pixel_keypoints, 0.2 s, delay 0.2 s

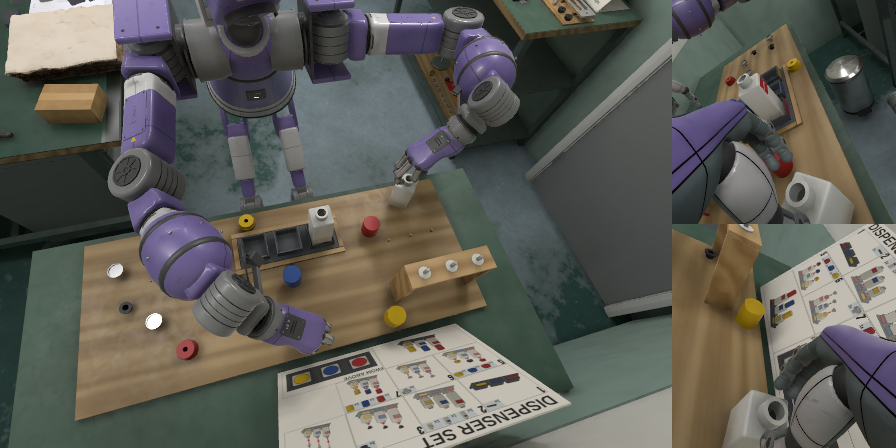R -60 206 625, -7 42 91, 96 27 -5, 41, tips 15 19 124, 24 75 126, 6 75 126, -10 40 66. L 181 -122 759, -7 42 90, 90 -36 24, 52, tips 15 -13 124, 24 -80 126, 6 -80 126, -10 -41 66. Base. Camera 766, 7 -42 -90

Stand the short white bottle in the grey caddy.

R467645522456652517480663518t500505500i500492500m500491500r500500500 L592372500588414501561430499t500500500i500500500m500500500r500500499 B500500500
